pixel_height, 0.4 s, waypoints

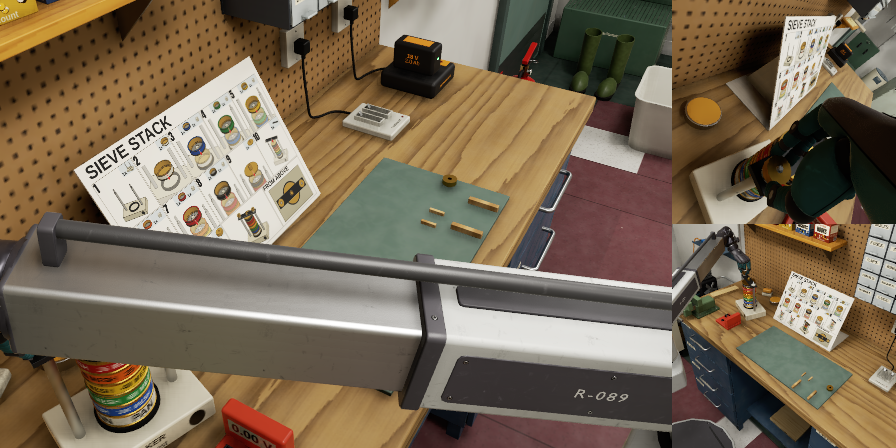R -331 555 474, -1 100 -1, 29 1 96, 23, tips 12 27 122, 24 66 123, 6 66 122, -9 29 71, -16 30 61. Base. Camera 794, 0 64 77, 100 0 0

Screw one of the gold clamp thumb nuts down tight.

R036333238500500499504t501498500i500503500m500502499r500500502l500501502 B500500500
